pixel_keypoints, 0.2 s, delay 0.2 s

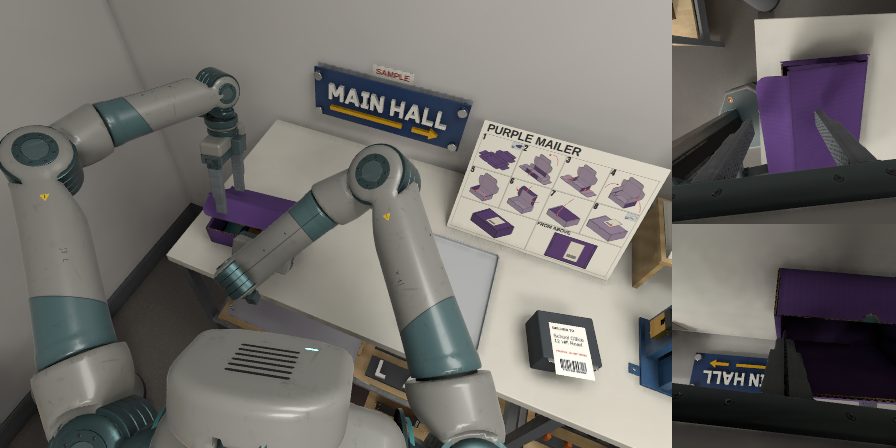R -119 13 1025, 27 -35 90, -94 -31 16, 2. L -251 -66 986, -4 80 60, 22 -57 79, 89. Base. Camera 924, 1 -61 -79

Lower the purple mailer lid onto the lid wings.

R431535502458511501445504504 L405406523416456519396489519 B500500500
